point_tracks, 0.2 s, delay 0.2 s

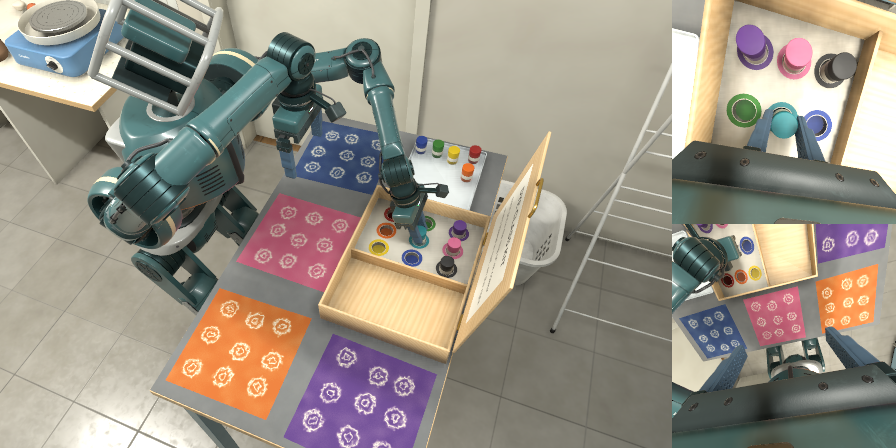R -61 -142 979, 5 61 79, -38 74 -55, 110. L 210 22 1272, 35 67 66, -39 74 -55, 31. Base. Camera 1091, -5 -61 -79
0: (296.4, 99.5, 0.883)
1: (316.8, 127.6, 1.014)
2: (288.5, 172.7, 0.943)
10: (406.7, 198.2, 1.193)
11: (416.0, 239.6, 1.258)
12: (422.1, 224.1, 1.286)
base: (0.000, 0.000, 0.000)

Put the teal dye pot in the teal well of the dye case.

0: (296.4, 99.4, 0.883)
1: (316.8, 127.5, 1.014)
2: (288.5, 172.6, 0.943)
10: (406.5, 200.5, 1.200)
11: (416.2, 240.2, 1.267)
12: (421.3, 227.2, 1.291)
